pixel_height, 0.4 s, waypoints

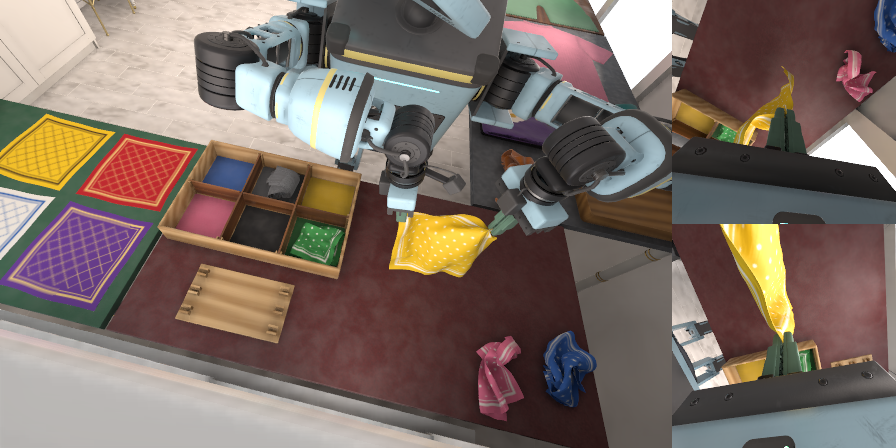R 184 522 339, 21 98 -5, -25 0 -97, 2. L 360 485 296, -1 100 0, 22 0 -97, 2. Base. Camera 793, 7 86 51, 100 -9 0

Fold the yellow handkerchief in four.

R399209289506497520498 L496233285500527500498 B499500500
